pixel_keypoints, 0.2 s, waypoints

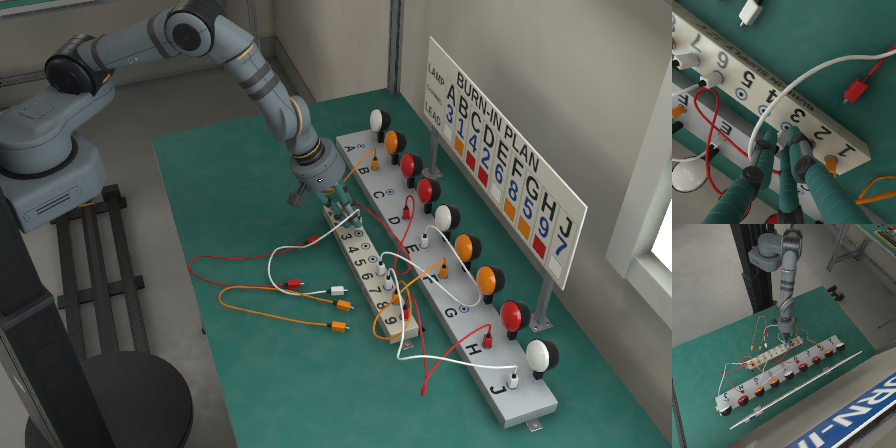R 35 -9 1582, 43 65 63, -90 39 21, 17. Base. Camera 1945, -2 -73 -68

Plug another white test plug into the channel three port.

R492438504522491504509499503 B500500500
